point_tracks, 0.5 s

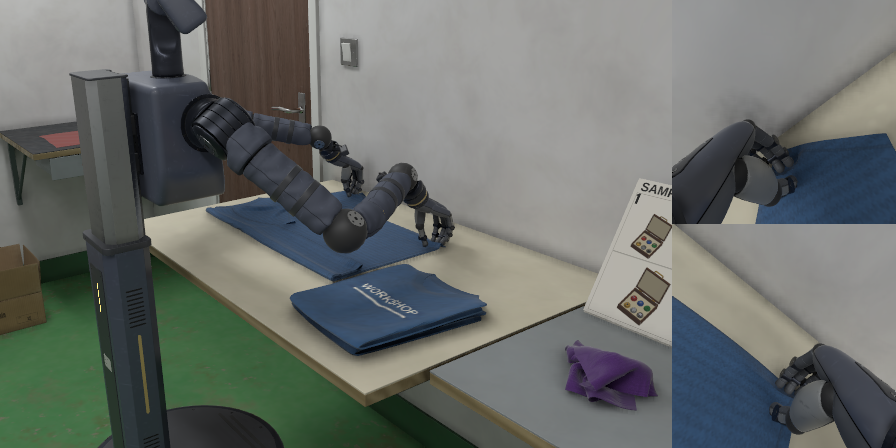R 246 42 1946, 4 94 34, 81 -23 54, 18, tips 15 30 125, 21 63 126, 4 63 125, -12 64 121, -28 64 109. L 53 -102 2382, 5 94 34, -81 23 -53, 10, tips 14 -34 125, 21 -59 126, 4 -60 125, -13 -59 122, -28 -61 109. Base. Camera 1489, -2 -95 -32
0: (429.2, 195.5, 1.906)
1: (423.8, 240.9, 1.936)
2: (434.6, 237.4, 1.957)
3: (0.015, 0.030, 0.125)
4: (0.021, 0.063, 0.126)
5: (0.004, 0.063, 0.125)
6: (-0.012, 0.064, 0.121)
7: (-0.028, 0.064, 0.109)
10: (350.1, 154.8, 2.341)
11: (347.8, 192.2, 2.373)
12: (355.4, 190.2, 2.390)
13: (0.014, -0.034, 0.125)
14: (0.021, -0.059, 0.126)
15: (0.004, -0.060, 0.125)
16: (-0.013, -0.059, 0.122)
17: (-0.028, -0.061, 0.109)
base: (0.000, 0.000, 0.000)

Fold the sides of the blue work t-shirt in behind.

0: (427.8, 197.7, 1.905)
1: (425.0, 242.4, 1.940)
2: (430.7, 240.5, 1.950)
3: (0.015, 0.040, 0.125)
4: (0.021, 0.052, 0.126)
5: (0.004, 0.054, 0.125)
6: (-0.012, 0.056, 0.121)
7: (-0.028, 0.055, 0.109)
10: (348.8, 156.6, 2.340)
11: (347.7, 193.7, 2.375)
12: (352.8, 192.4, 2.386)
13: (0.015, -0.045, 0.125)
14: (0.021, -0.048, 0.125)
15: (0.004, -0.050, 0.125)
16: (-0.013, -0.048, 0.122)
17: (-0.028, -0.052, 0.109)
